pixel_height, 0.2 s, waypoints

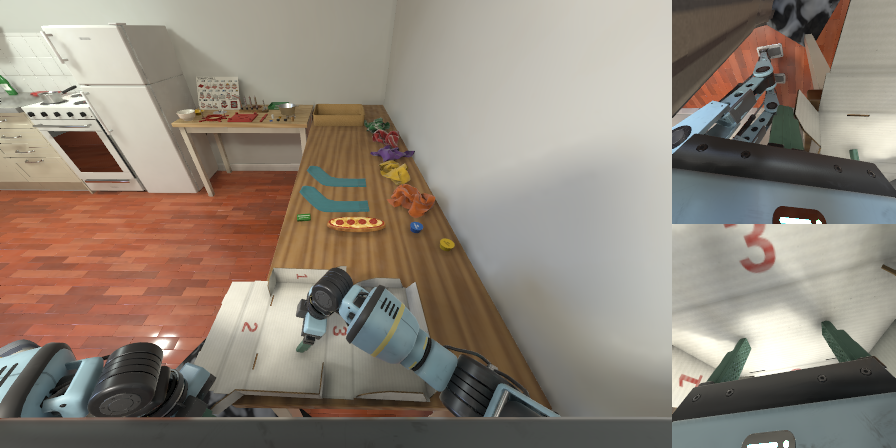R -88 621 280, -39 92 2, -4 0 -100, 100. L -251 587 79, 24 96 -10, 31 2 95, 0. Base. Head 0 41. Camera 638, 0 66 75, 100 0 0

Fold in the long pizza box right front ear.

R304328003500500498501 L211416030503500500500 B500500500 E496505
